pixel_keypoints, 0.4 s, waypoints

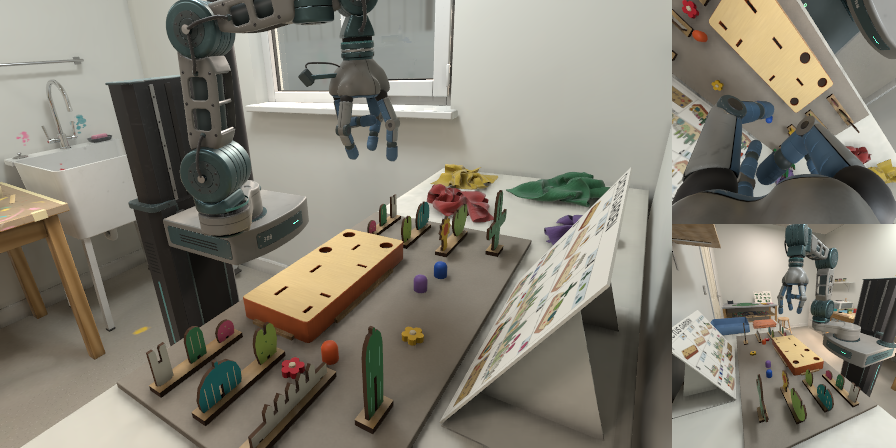R 49 -151 813, 6 92 39, 53 -36 76, 54, tips 0 -31 158, -23 0 98, 0 42 159, -64 0 165. Base. Camera 477, -6 -92 -39

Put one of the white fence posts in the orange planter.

R522287500516389506531378494t500501500i500500500m500489499r524500499 B500500500
